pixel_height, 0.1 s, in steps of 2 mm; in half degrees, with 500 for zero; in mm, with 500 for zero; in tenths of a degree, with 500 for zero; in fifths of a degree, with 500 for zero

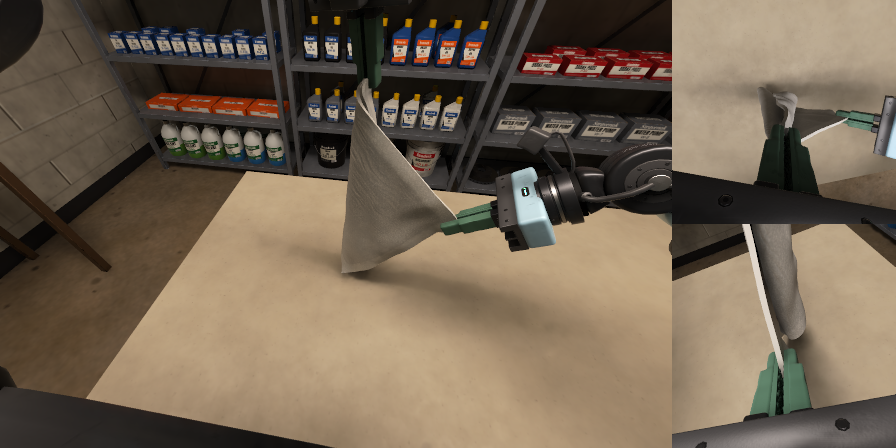R 182 299 288, -72 64 27, 35 0 94, 3. L 42 107 367, 17 98 8, 86 -11 -49, 3. Base. Head 8 46. Camera 1338, 0 72 70, 100 0 0

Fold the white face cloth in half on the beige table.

R462221525498497494498 L365076616496485498502 B500500500 E500501
